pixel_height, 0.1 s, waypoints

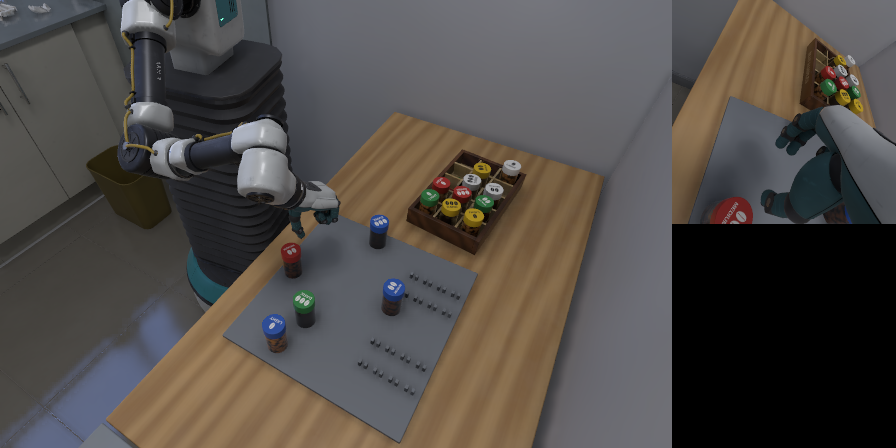R -49 631 600, 1 100 0, 73 0 68, 48, tips 15 16 124, 24 78 125, 6 79 125, -10 40 66, -21 39 60. Base. Camera 757, 0 72 69, 100 0 0

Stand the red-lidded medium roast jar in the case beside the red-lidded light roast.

R297231123500504500501t500500500m500500500r500500500l500500500 B500500500
